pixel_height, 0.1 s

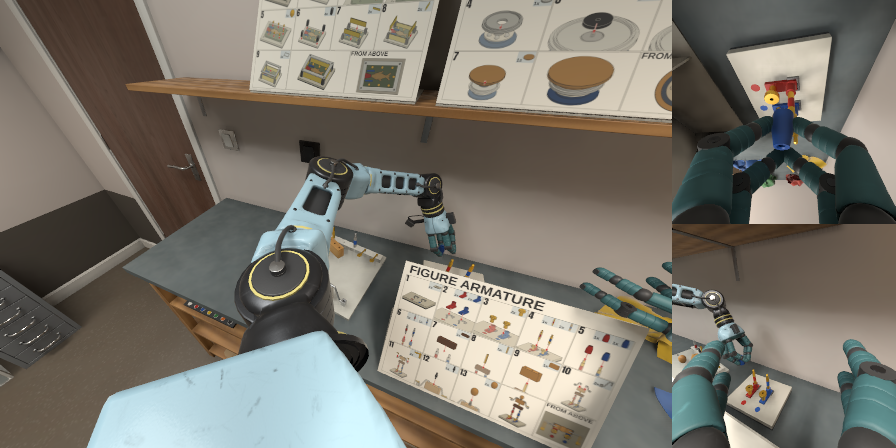R 512 318 245, -10 8 99, 100 1 10, 112, tips 19 -66 131, 19 66 131, -19 66 131, -19 -66 131. L 340 493 494, 44 86 -25, 49 1 87, 13, tips 18 14 129, 19 -16 131, -19 -4 131, -19 5 131. Base. Head 72 38. Camera 655, 0 62 78, 100 0 0

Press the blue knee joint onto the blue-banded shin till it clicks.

R631278337t500500500i500500500m500500500r500500500 L471251171500487497487t500480489i500534479m500533474r500468476
